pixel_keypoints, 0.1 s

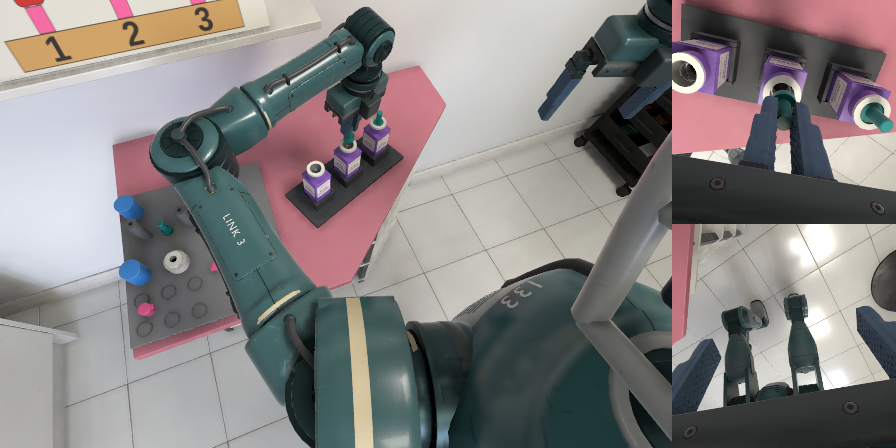R 359 -163 469, -1 44 90, 100 -3 3, 110. L 28 -198 679, -9 35 93, 74 -60 30, 12. Base. Camera 705, 1 -44 -90

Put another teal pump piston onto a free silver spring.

R826204500 L522291505517352503508361505 B500500500
